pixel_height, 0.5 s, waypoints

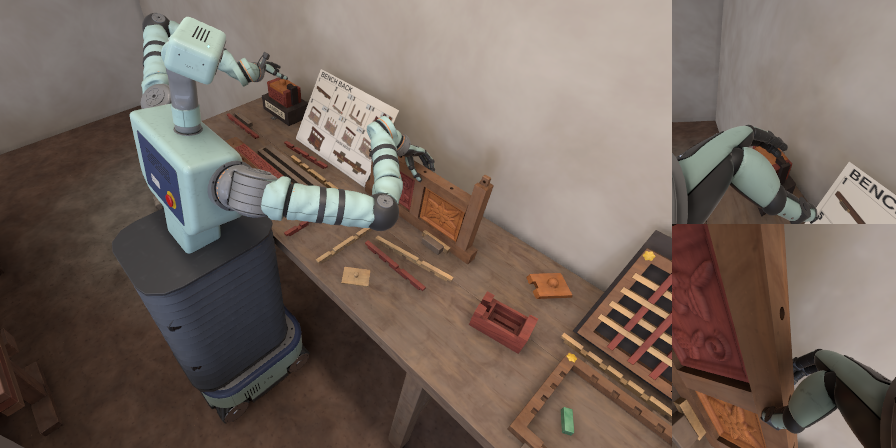R 268 793 969, 42 76 -49, 75 1 66, 30, tips 14 18 104, 21 61 105, 6 61 105. L -207 700 1455, 78 50 37, 43 0 -90, 70, tips 13 2 104, 20 -80 105, 6 -80 105. Base. Camera 1001, 0 72 69, 100 0 0

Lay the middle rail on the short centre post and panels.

R423175205500500500501t500499500i500501500m500501500 L280072301500500500501t500500500i500500500m500499500 B500500500
